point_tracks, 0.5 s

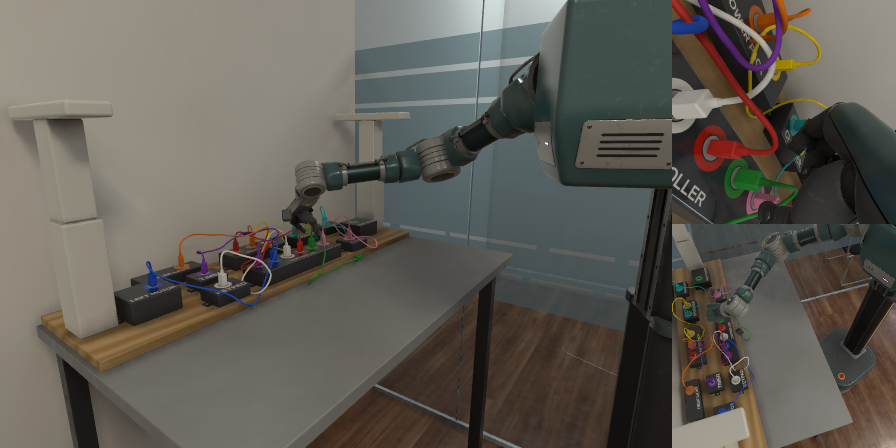R -76 19 1168, 39 67 64, -78 -13 61, 23, tips 15 21 124, 15 74 125, 7 44 72, -10 40 65, -21 39 59. Base. Camera 402, -1 -97 -23
0: (289.3, 200.1, 1.092)
1: (314.1, 230.7, 1.155)
2: (303.1, 228.6, 1.181)
3: (0.015, 0.021, 0.124)
4: (0.015, 0.074, 0.125)
5: (0.007, 0.044, 0.072)
6: (-0.010, 0.040, 0.065)
7: (-0.021, 0.039, 0.059)
base: (0.000, 0.000, 0.000)

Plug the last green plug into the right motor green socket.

0: (297.6, 172.3, 1.081)
1: (319.9, 207.9, 1.137)
2: (309.0, 206.5, 1.162)
3: (0.015, 0.022, 0.124)
4: (0.015, 0.072, 0.125)
5: (0.007, 0.044, 0.074)
base: (0.000, 0.000, 0.001)
